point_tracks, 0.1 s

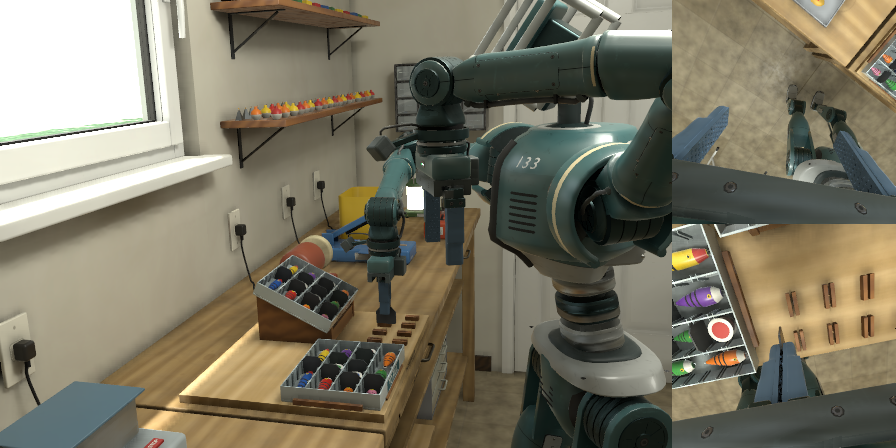R 105 178 1457, 4 97 22, 28 -23 93, 1. L 141 26 902, 5 98 22, -8 -21 97, 110. Base. Camera 603, -5 -97 -22
0: (382.7, 252.4, 1.430)
1: (383.2, 308.5, 1.447)
2: (385.3, 305.1, 1.467)
10: (440.6, 151.5, 0.876)
11: (430.9, 231.4, 0.965)
12: (454.4, 255.3, 0.839)
base: (0.000, 0.000, 0.000)

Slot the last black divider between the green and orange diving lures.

0: (381.3, 260.7, 1.368)
1: (381.9, 319.2, 1.385)
2: (384.0, 315.8, 1.404)
10: (440.6, 151.2, 0.876)
11: (431.0, 231.1, 0.965)
12: (454.4, 255.0, 0.838)
